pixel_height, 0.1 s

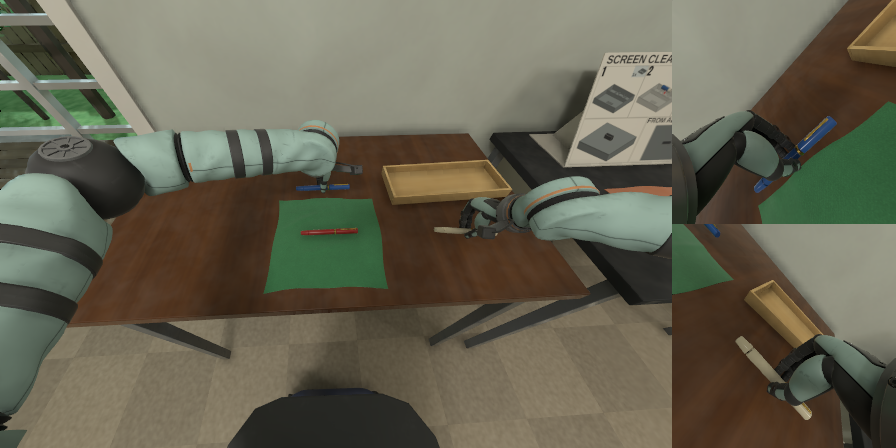R 295 404 297, 0 100 0, -1 0 100, 10, tips 13 26 104, 17 49 105, 3 49 105. L -31 403 438, 0 100 1, 10 1 -99, 10, tips 13 -26 104, 18 -48 106, 3 -49 105. Base. Head -2 38. Camera 457, 0 79 61, 100 -1 0

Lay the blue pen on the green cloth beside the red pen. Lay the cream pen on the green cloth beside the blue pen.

R446219059500499500490t501513496i500492497m500496498 L325197054499504500490t501485495i499511496m500505498 B500500500 E499500
